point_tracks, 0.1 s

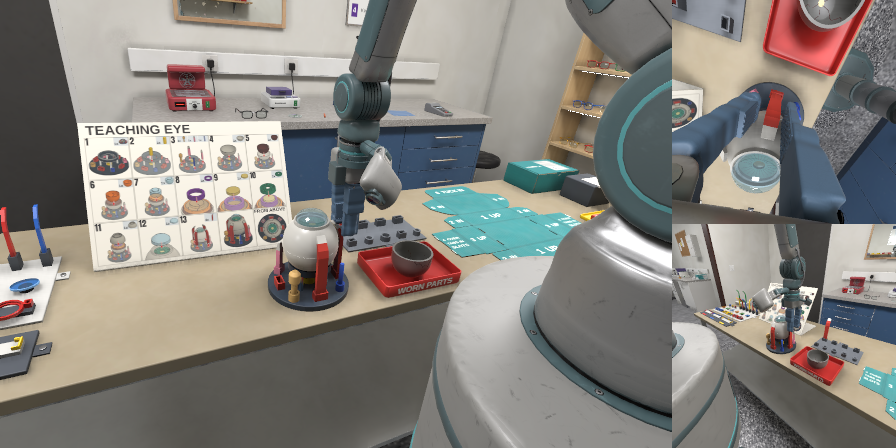R 24 8 760, -7 89 45, 42 44 -80, 30. Base. Camera 481, 8 -89 -46
0: (353.2, 169.1, 0.706)
1: (341.9, 221.7, 0.780)
2: (353.2, 233.0, 0.740)
base: (0.000, 0.000, 0.000)

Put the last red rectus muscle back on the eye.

0: (356.6, 146.5, 0.687)
1: (345.4, 202.6, 0.762)
2: (355.6, 213.3, 0.721)
